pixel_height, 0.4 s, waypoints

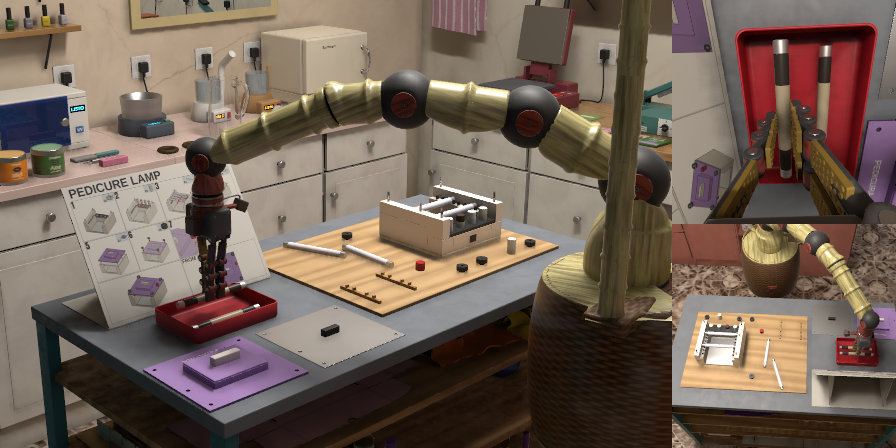R -257 784 1941, 0 100 0, 68 1 -73, 14. Base. Camera 844, 0 31 95, 100 0 0

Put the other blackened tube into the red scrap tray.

R209302030500500501486 B500500500
